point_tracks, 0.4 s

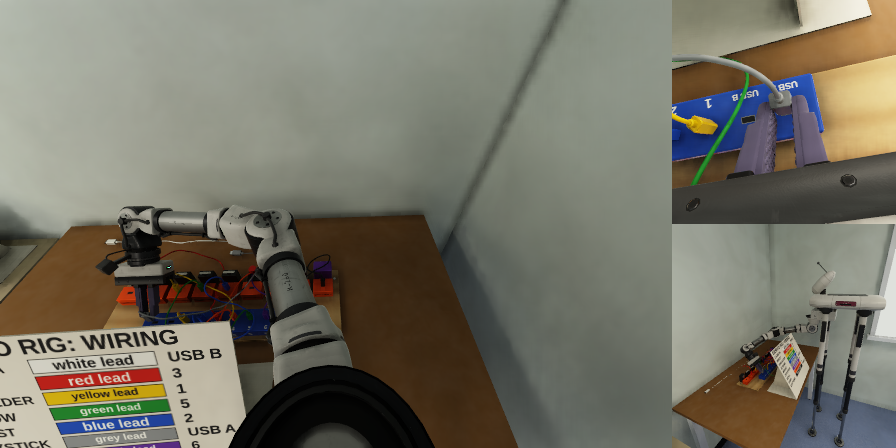R -456 212 628, 3 100 9, -100 3 -3, 15. Base. Camera 1482, 0 -69 -72
0: (143.5, 261.7, 0.617)
1: (155.4, 309.7, 0.629)
2: (141.0, 310.2, 0.628)
base: (0.000, 0.000, 0.000)

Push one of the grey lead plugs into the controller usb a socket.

0: (145.3, 263.2, 0.623)
1: (154.1, 310.7, 0.635)
2: (145.9, 311.0, 0.634)
